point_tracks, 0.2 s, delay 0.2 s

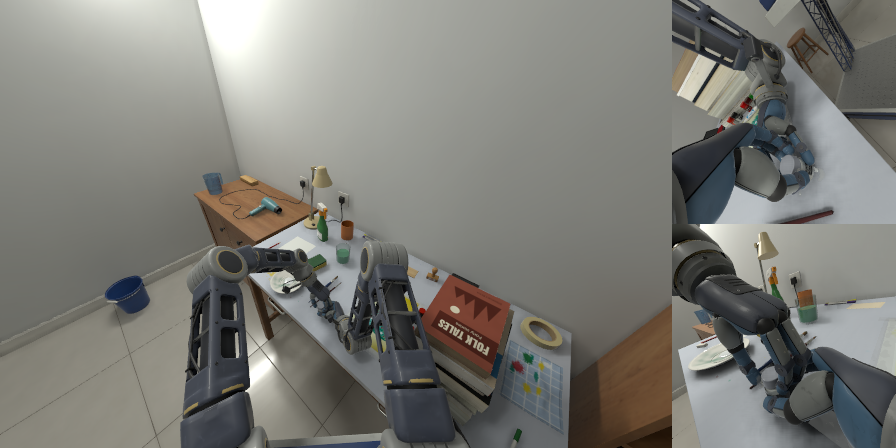R -57 341 889, -83 20 52, 36 -51 78, 20, tips 12 23 104, 20 56 105, 5 57 105, -9 36 47. L -61 322 876, 0 83 56, -90 -25 36, 26, tips 17 -20 104, 19 -58 105, 5 -61 105, -9 -36 48. Camera 794, 0 -83 -56
0: (346.7, 308.9, 0.827)
1: (318.6, 313.1, 0.873)
2: (322.7, 304.9, 0.904)
3: (0.012, 0.023, 0.104)
4: (0.020, 0.056, 0.105)
5: (0.005, 0.057, 0.105)
6: (-0.009, 0.036, 0.047)
10: (318.3, 284.8, 0.809)
11: (314.4, 303.2, 0.884)
12: (324.8, 307.8, 0.867)
13: (0.017, -0.020, 0.104)
14: (0.019, -0.058, 0.105)
15: (0.005, -0.061, 0.105)
16: (-0.009, -0.036, 0.048)

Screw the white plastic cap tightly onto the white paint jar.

0: (346.7, 309.0, 0.827)
1: (319.3, 311.7, 0.879)
2: (322.0, 306.5, 0.899)
3: (0.014, 0.052, 0.092)
4: (0.018, 0.041, 0.100)
5: (0.005, 0.042, 0.100)
10: (318.4, 283.8, 0.807)
11: (312.7, 304.6, 0.874)
12: (326.5, 304.8, 0.873)
13: (0.013, -0.016, 0.104)
14: (0.019, -0.063, 0.105)
15: (0.005, -0.062, 0.105)
16: (-0.009, -0.034, 0.054)
